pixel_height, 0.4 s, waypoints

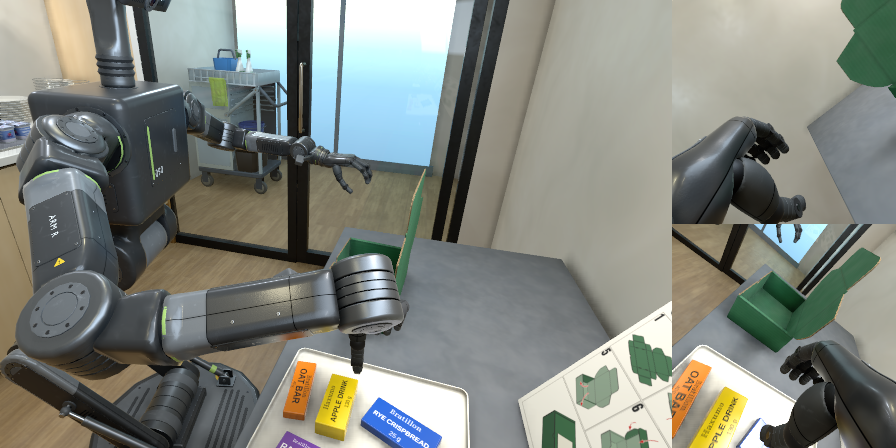R 66 419 446, 3 100 9, 31 -10 95, 66, tips 15 6 124, 21 87 125, 4 87 125, -12 88 122, -28 90 109. L 93 409 1156, 59 79 -20, -74 62 26, 54, tips 15 -12 124, 21 -81 125, 4 -82 125, -12 -82 122, -28 -84 109. Base. Camera 557, 2 43 90, 100 -5 0

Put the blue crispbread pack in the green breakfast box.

R399378113491536504501t500499500i500500500m500501500r500501500l500500500 L357184147500500500501t500500500i500500500m500500500r500500500 B500500500
